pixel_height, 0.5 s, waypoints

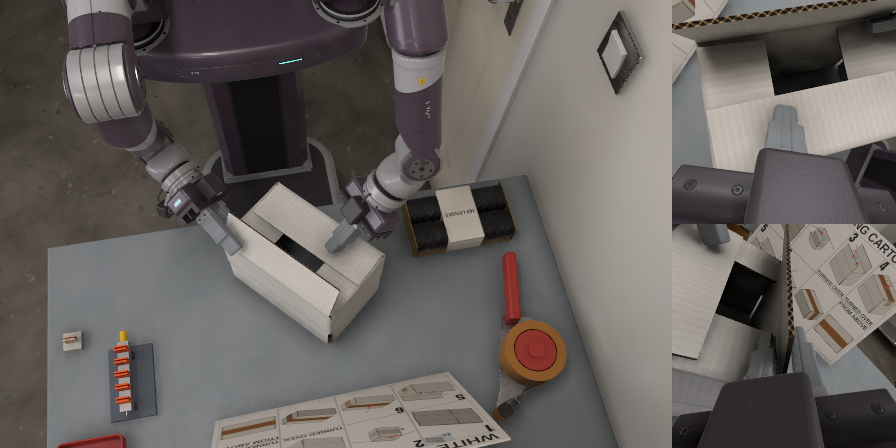R -152 1025 439, 66 31 -69, -41 -62 -67, 18. L 14 1023 436, -54 78 -32, -52 0 86, 0. Base. Camera 1205, 1 91 42, 100 -1 0

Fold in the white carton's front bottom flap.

R244225251531490491492 L337246175500499498500 B500500500
